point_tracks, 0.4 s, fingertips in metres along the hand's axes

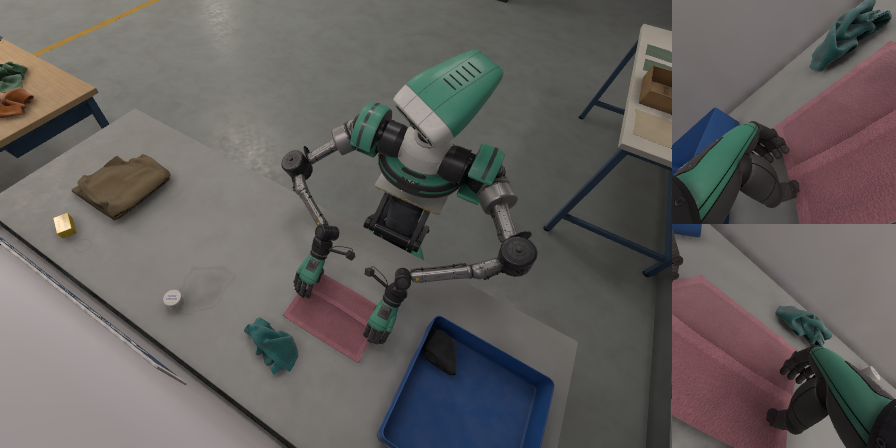R -83 224 1214, -8 61 79, -50 66 -56, 53, tips 15 13 125, 21 80 126, 4 81 125, -13 81 122, -27 83 110. L 121 348 1145, -9 61 79, 50 -66 57, 41, tips 15 -19 125, 21 -75 125, 4 -75 126, -12 -75 122, -27 -78 109. Base. Camera 1161, 5 -57 -82
0: (312.5, 269.1, 1.119)
1: (317.0, 278.6, 1.234)
2: (306.0, 294.2, 1.193)
3 thumb: (0.015, 0.013, 0.125)
4 index: (0.021, 0.080, 0.126)
5 middle: (0.004, 0.081, 0.125)
6 ring: (-0.013, 0.081, 0.122)
7 little: (-0.027, 0.083, 0.110)
10: (378.2, 312.7, 1.051)
11: (375.3, 319.9, 1.162)
12: (367.3, 335.0, 1.128)
13 thumb: (0.015, -0.019, 0.125)
14 index: (0.021, -0.075, 0.125)
15 middle: (0.004, -0.075, 0.126)
16 ring: (-0.012, -0.075, 0.122)
17 little: (-0.027, -0.078, 0.109)
base: (0.000, 0.000, 0.000)

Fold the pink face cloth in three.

0: (310.5, 267.5, 1.090)
1: (315.2, 277.4, 1.204)
2: (304.0, 293.3, 1.164)
4 index: (0.021, 0.081, 0.126)
6 ring: (-0.013, 0.082, 0.122)
7 little: (-0.027, 0.084, 0.109)
10: (378.9, 311.1, 1.024)
11: (375.9, 318.5, 1.136)
12: (367.7, 334.1, 1.101)
13 thumb: (0.015, -0.018, 0.125)
15 middle: (0.004, -0.075, 0.125)
